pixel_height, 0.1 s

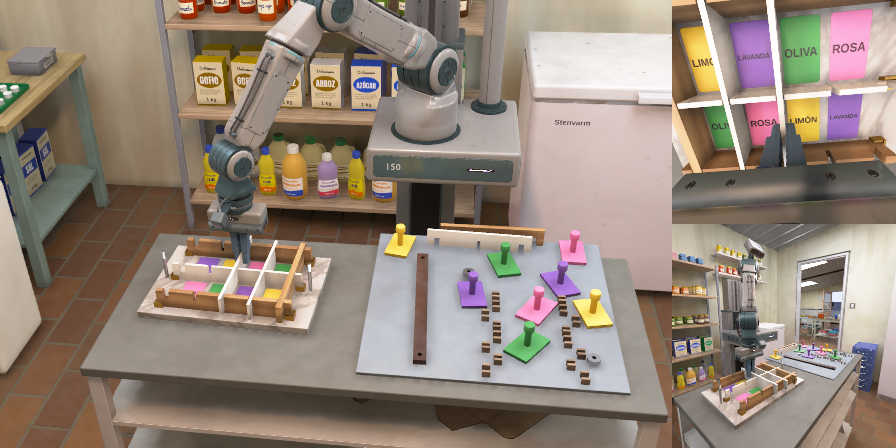R -222 955 1387, 0 100 0, -98 0 19, 5. Base. Camera 1009, -2 54 84, 100 3 0

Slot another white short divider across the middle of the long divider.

R242258047500500500496 B500500500
